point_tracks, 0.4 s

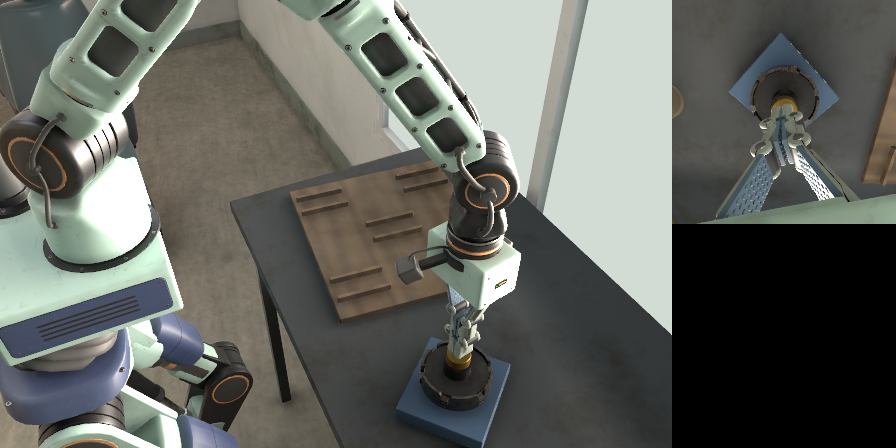R 167 157 838, 5 76 65, -55 -52 65, 0. Base. Camera 800, -5 -76 -65
0: (468.0, 278.0, 0.760)
1: (465.1, 345.8, 0.831)
2: (454.9, 336.1, 0.844)
base: (0.000, 0.000, 0.000)

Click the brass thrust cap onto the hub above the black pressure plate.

0: (467.2, 283.3, 0.766)
1: (464.5, 350.3, 0.837)
2: (454.1, 340.4, 0.851)
